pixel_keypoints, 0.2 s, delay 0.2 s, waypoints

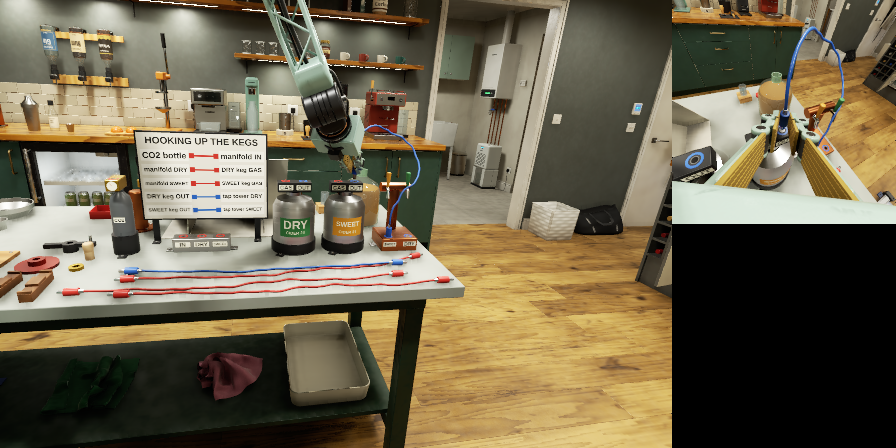R 55 -180 1206, 25 28 93, 94 16 -29, 17. Camera 497, 5 -94 -33

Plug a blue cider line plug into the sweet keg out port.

R508395504514418502519419507
